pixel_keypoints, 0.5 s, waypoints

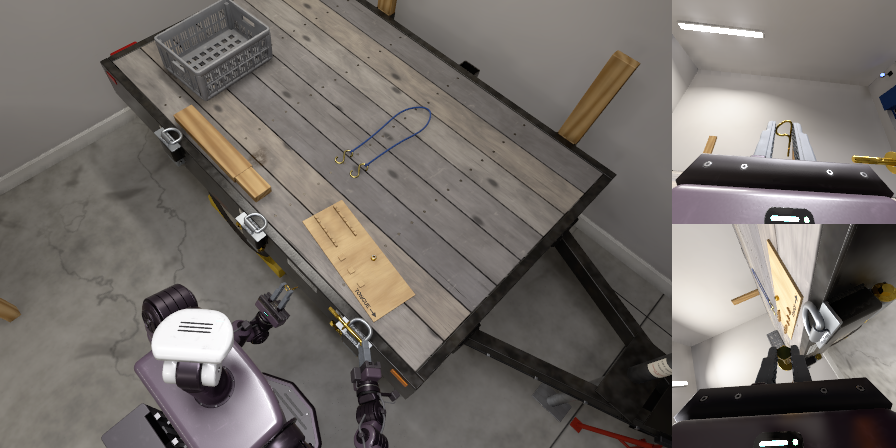R 85 379 1409, -6 -74 67, -32 65 69, 18. L -161 212 1470, 52 -75 -41, 68 66 -33, 23. Base. Camera 2246, 4 -48 -88

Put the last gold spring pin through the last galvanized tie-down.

R530737500527679504525683495 L432633500452600502447594497 B497636500
